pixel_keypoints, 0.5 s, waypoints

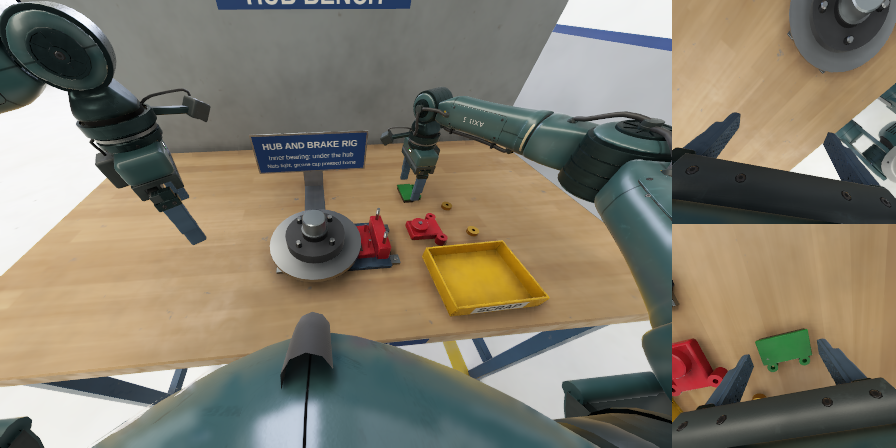R 206 -108 626, 0 69 73, -9 -72 68, 85. L -238 -18 357, 4 68 73, 58 58 -57, 110. Base. Head -5 46. Camera 411, 0 -69 -72

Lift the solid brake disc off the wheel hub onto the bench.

R566356376548449374569411395 L384411548448524576412462551 B500500500 E497498
